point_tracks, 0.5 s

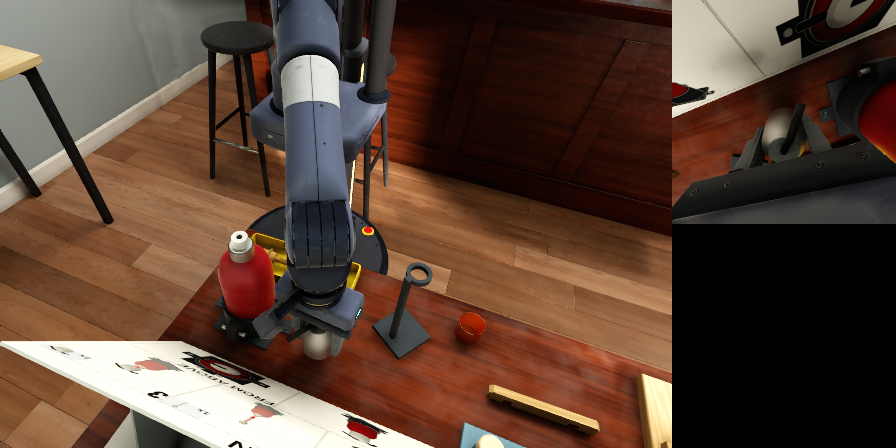R -26 171 590, -4 71 70, -90 -33 29, 49. Camera 590, 4 -70 -71
0: (318.0, 289.4, 0.506)
1: (338.2, 346.6, 0.580)
2: (297.4, 327.6, 0.600)

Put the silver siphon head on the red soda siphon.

0: (309.1, 221.5, 0.428)
1: (328.0, 298.4, 0.501)
2: (292.1, 275.9, 0.524)
